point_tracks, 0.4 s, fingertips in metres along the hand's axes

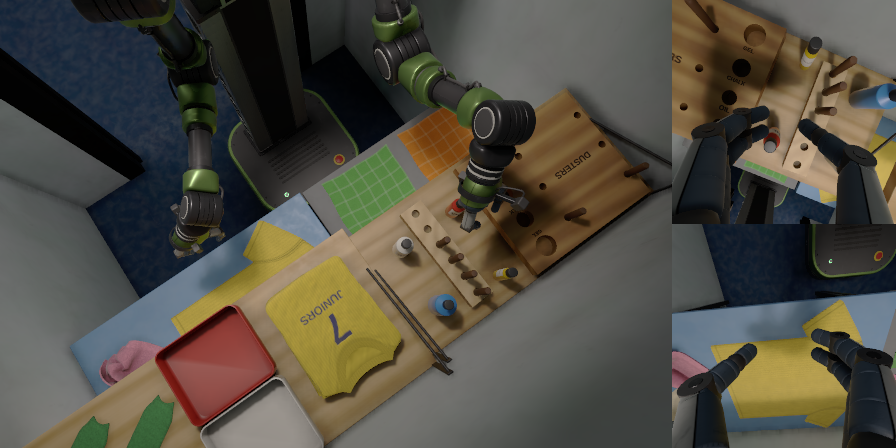R -347 49 1188, 0 18 98, 82 -56 10, 60, tips 0 -39 145, 12 38 146, -12 38 146. L 297 -20 914, 31 39 86, -61 78 -13, 32, tips 0 25 145, 12 -24 147, -12 -24 146. Base. Camera 1376, 0 -19 -98
0: (187.9, 234.4, 1.070)
1: (189.6, 250.3, 1.183)
2: (215.4, 233.1, 1.192)
3 thumb: (0.000, -0.039, 0.145)
4 index: (0.012, 0.038, 0.146)
5 middle: (-0.012, 0.038, 0.146)
10: (479.7, 185.6, 0.811)
11: (474.8, 223.2, 0.911)
12: (489.1, 203.2, 0.918)
13 thumb: (0.000, 0.025, 0.145)
14 index: (0.012, -0.024, 0.147)
15 middle: (-0.012, -0.024, 0.146)
base: (0.000, 0.000, 0.000)

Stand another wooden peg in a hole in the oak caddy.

0: (187.8, 234.3, 1.070)
1: (189.5, 250.3, 1.184)
2: (215.5, 233.1, 1.192)
4 index: (0.012, 0.037, 0.147)
5 middle: (-0.012, 0.037, 0.147)
10: (452.5, 215.5, 0.836)
11: (440.8, 244.2, 0.944)
12: (455.8, 225.5, 0.951)
15 middle: (-0.012, -0.023, 0.146)
